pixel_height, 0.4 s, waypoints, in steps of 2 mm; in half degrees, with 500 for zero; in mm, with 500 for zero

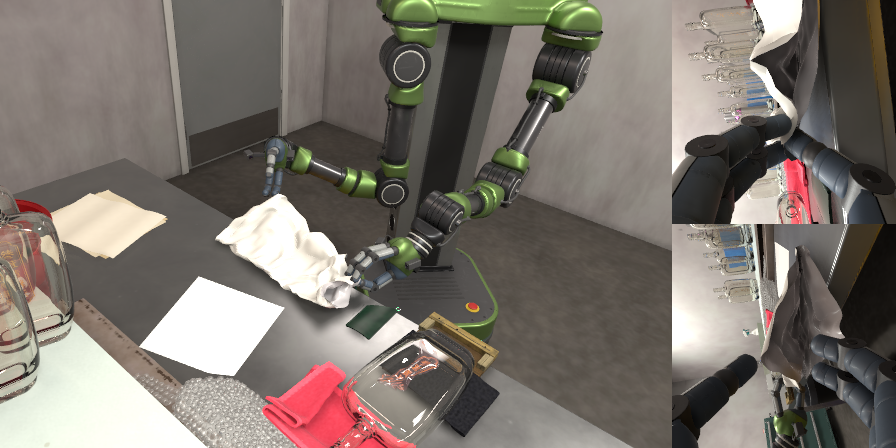R -118 571 1039, -3 18 -98, 0 98 18, 40, tips 0 -29 145, 12 28 147, -12 28 147. L 83 609 748, -85 6 -52, 16 98 -15, 0, tips 0 8 145, 12 -3 146, -12 -2 147. Camera 1403, 4 55 84, 100 -7 0

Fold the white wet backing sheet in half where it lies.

R276184426502490500491t500502500i500498500m500498500 L354275397t500483491i500512494m500514493
